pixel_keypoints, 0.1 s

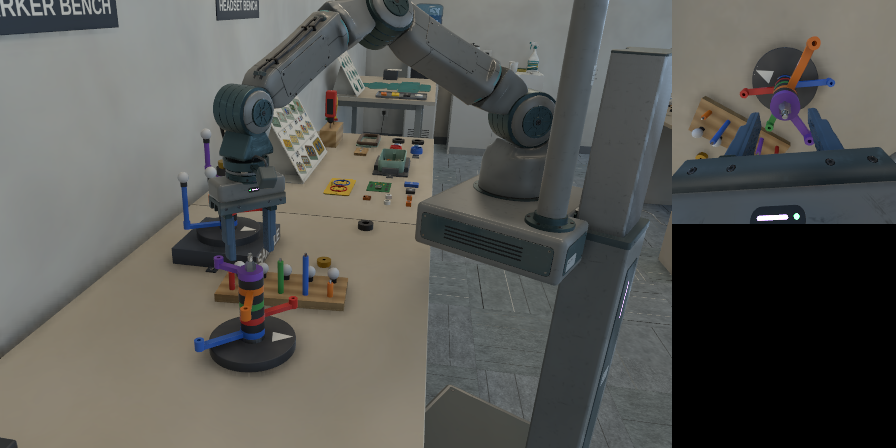R -140 38 890, -2 93 38, -84 19 -51, 56. Base. Camera 563, 3 -93 -37

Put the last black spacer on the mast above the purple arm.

R419398513442497512400511513 B500500500
